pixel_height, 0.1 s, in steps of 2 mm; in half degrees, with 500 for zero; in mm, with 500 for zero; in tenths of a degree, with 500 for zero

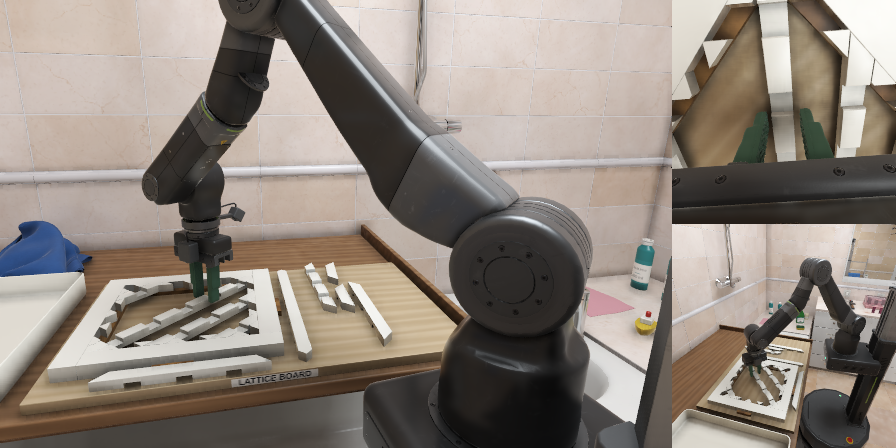R -253 350 781, -1 100 0, 85 0 -52, 31. Base. Camera 1201, 0 26 97, 100 -1 0

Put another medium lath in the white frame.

R221279436500489500500 B500500500
